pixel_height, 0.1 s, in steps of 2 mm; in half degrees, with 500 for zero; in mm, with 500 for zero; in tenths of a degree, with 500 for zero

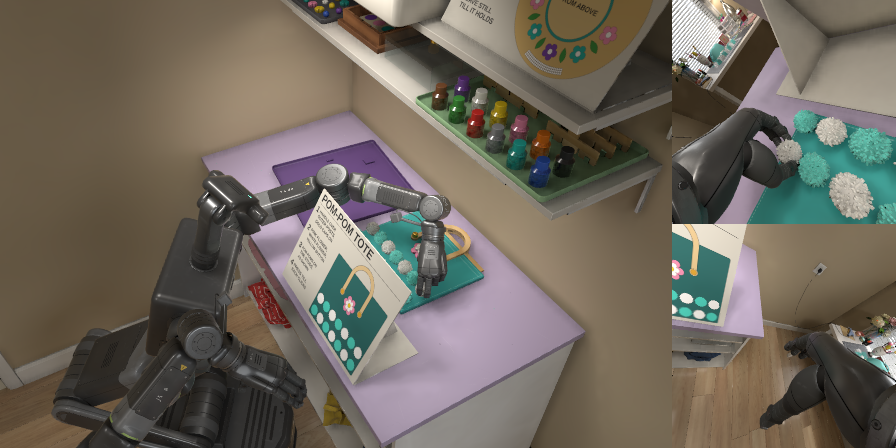R -155 1018 618, 0 100 0, 100 0 -6, 96, tips 15 -12 123, 21 106 124, 4 106 125, -13 107 122, -28 104 102. L 208 1213 1048, 0 100 0, 12 0 99, 28, tips 15 -27 124, 24 -69 125, 5 -70 125, -10 -43 56, -22 -42 50. Base. Camera 2060, -2 68 73, 100 3 0

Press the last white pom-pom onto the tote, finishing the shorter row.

R270387521500500500500 L422283427500500500485t503468487i498517495m500515495r500501500l500500500 B500500500
